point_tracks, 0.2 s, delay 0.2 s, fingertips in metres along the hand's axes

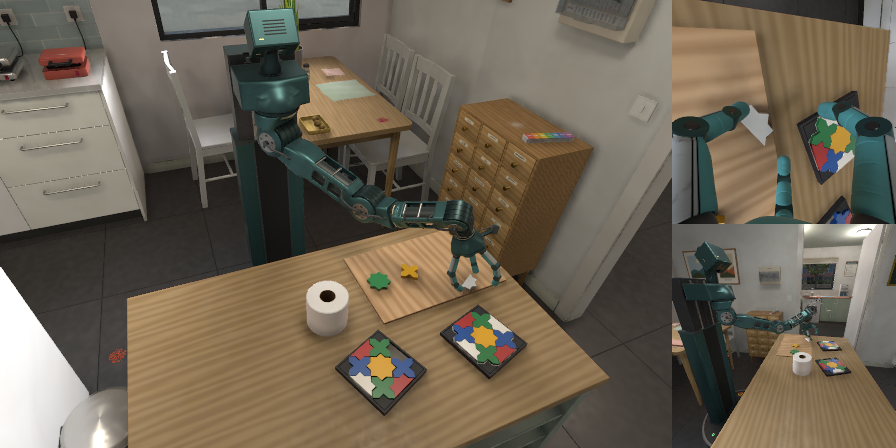R 398 155 1158, 33 89 32, -25 40 -88, 91, tips 0 -54 153, 46 27 152, -47 27 153. Base. Camera 908, 3 -77 -64
0: (465.7, 240.7, 1.120)
1: (474.3, 268.0, 1.207)
2: (476.5, 288.4, 1.110)
3 thumb: (0.000, -0.054, 0.153)
4 index: (0.046, 0.027, 0.152)
5 middle: (-0.047, 0.027, 0.153)
base: (0.000, 0.000, 0.000)

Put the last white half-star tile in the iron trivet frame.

0: (467.8, 240.4, 1.129)
1: (475.8, 266.4, 1.219)
2: (480.5, 287.2, 1.121)
4 index: (0.046, 0.026, 0.152)
